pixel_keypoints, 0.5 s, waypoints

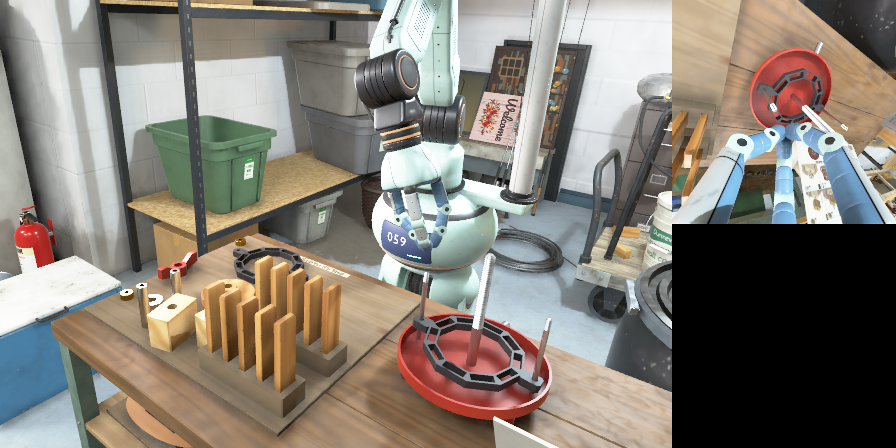R 141 26 773, 26 95 17, 68 -5 -73, 1, tips 0 -6 148, 8 5 147, -8 5 147. Base. Camera 549, 4 -92 -39

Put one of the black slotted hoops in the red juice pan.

R554509581570609570578609577t500506497i493496497m507496497 B500500500
